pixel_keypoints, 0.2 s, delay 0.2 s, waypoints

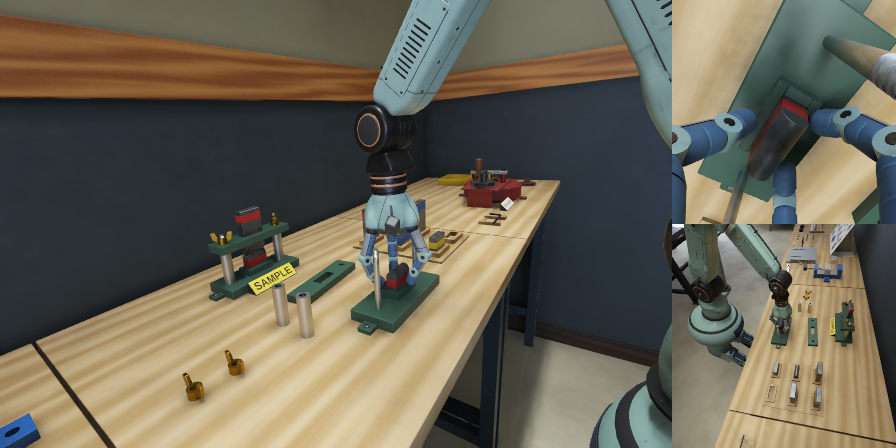R 105 89 590, 11 96 26, -79 -7 61, 43, tips 0 -30 146, 25 15 146, -25 15 146. Base. Camera 1160, -9 -96 -28

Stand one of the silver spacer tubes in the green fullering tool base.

R552441480572546483542539479t500503499i497498499m503497499 B500500500
